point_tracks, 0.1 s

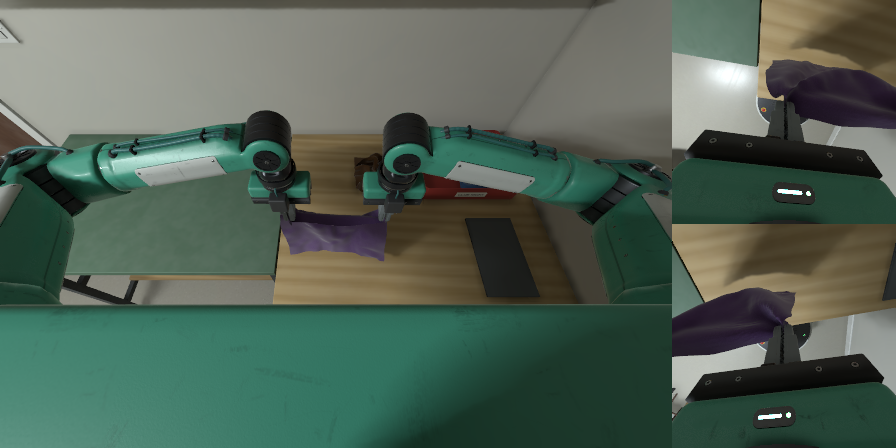R 108 -21 590, 0 49 87, 100 1 -1, 2. L -104 -21 589, 0 51 86, 100 1 -1, 2. Base. Head 0 60. Camera 815, 0 -50 -87
0: (393.9, 179.7, 0.485)
1: (378.6, 213.7, 0.590)
2: (388.6, 213.8, 0.590)
10: (278.0, 178.3, 0.486)
11: (293.3, 213.5, 0.589)
12: (283.3, 213.4, 0.589)
base: (0.000, 0.000, 0.000)
head: (-0.001, 1.046)

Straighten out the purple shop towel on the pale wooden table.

0: (392.4, 189.6, 0.499)
1: (378.0, 221.3, 0.603)
2: (387.1, 221.3, 0.603)
10: (279.6, 188.3, 0.499)
11: (293.7, 221.0, 0.602)
12: (284.8, 221.0, 0.602)
head: (0.001, 1.046)
